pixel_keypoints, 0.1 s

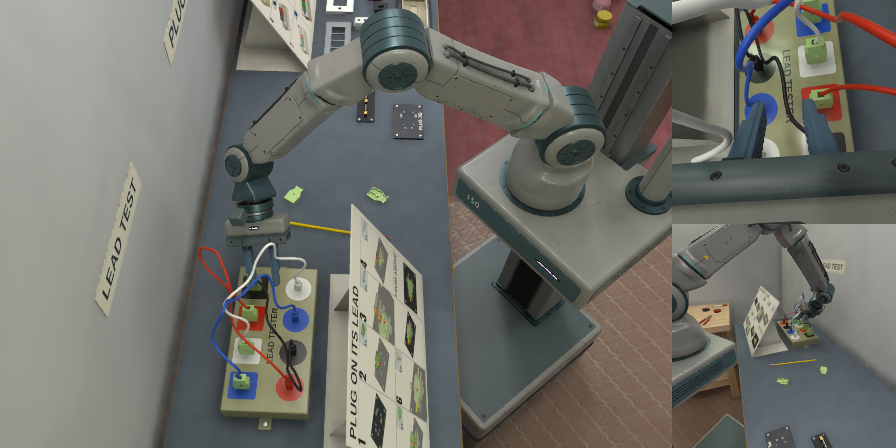R -133 104 1243, 10 96 25, -99 7 15, 32. Base. Camera 1238, -1 -54 -84

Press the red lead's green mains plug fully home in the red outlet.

R417485504434576508407576505 B500500500
